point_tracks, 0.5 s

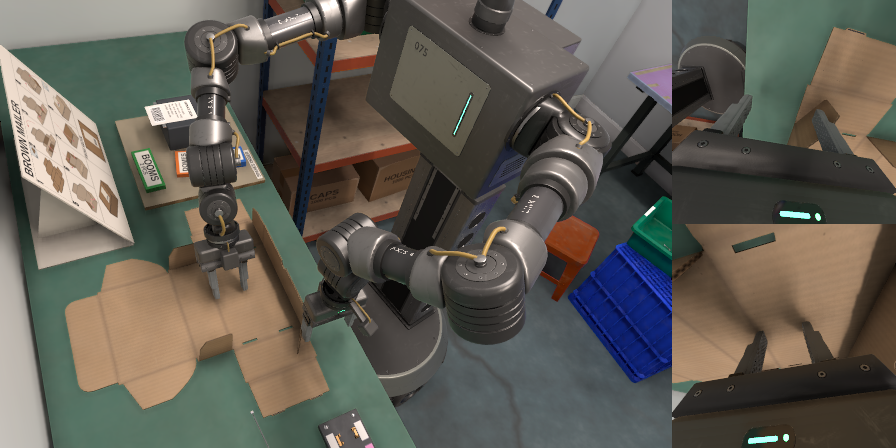R -225 136 1098, 1 86 51, 89 -24 39, 50. L -16 207 1037, -15 63 76, -89 25 -38, 85. Camera 973, 16 -63 -76
0: (222.3, 239.4, 1.036)
1: (213.0, 291.7, 1.084)
2: (244.9, 282.1, 1.112)
10: (336.4, 295.2, 0.946)
11: (303.2, 334.7, 1.017)
12: (349.9, 317.9, 1.057)

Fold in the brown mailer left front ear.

0: (222.1, 244.7, 1.050)
1: (213.0, 295.8, 1.099)
2: (244.4, 286.1, 1.126)
10: (302.3, 274.3, 0.964)
11: (280.7, 311.9, 1.043)
12: (311.3, 301.6, 1.069)
